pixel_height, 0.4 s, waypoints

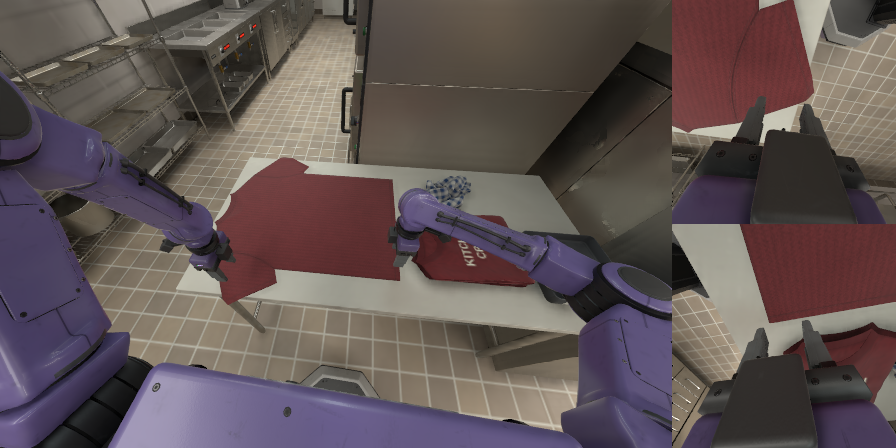R 186 585 341, 0 100 0, 10 0 99, 50. L -317 587 296, 0 100 -1, -10 -1 -99, 50. Base. Head 8 52. Camera 687, 0 79 62, 100 0 0

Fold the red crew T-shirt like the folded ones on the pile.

R392267017500500500500 L235281014501501501500 B500500500
